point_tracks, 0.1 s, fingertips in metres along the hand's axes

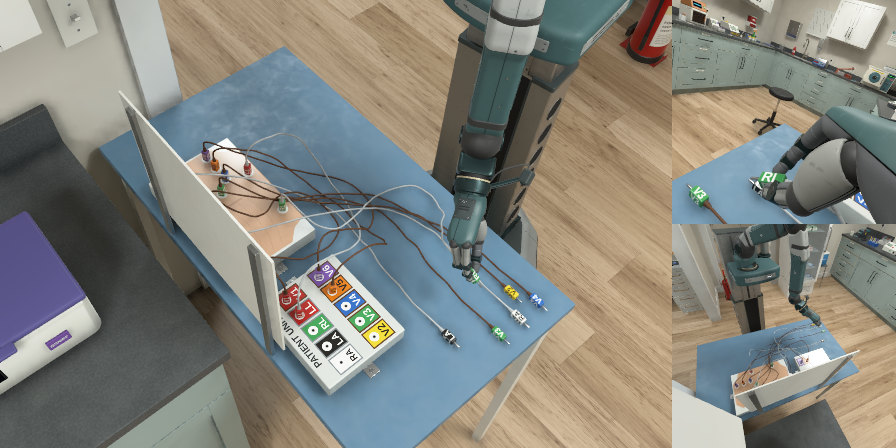R 243 84 1245, 19 85 50, -56 51 -65, 1, tips 15 36 124, 16 59 125, 6 44 65. Base. Camera 1199, 1 -55 -83
0: (464.6, 212.5, 1.185)
1: (473.5, 266.4, 1.252)
2: (468.4, 272.9, 1.238)
3 thumb: (0.015, 0.036, 0.124)
4 index: (0.016, 0.059, 0.125)
5 middle: (0.006, 0.044, 0.065)
base: (0.000, 0.000, 0.000)

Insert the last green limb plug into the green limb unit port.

0: (444.7, 220.6, 1.155)
1: (443.3, 272.1, 1.233)
2: (439.3, 278.9, 1.219)
3 thumb: (0.016, 0.051, 0.119)
4 index: (0.018, 0.045, 0.120)
5 middle: (0.006, 0.045, 0.063)
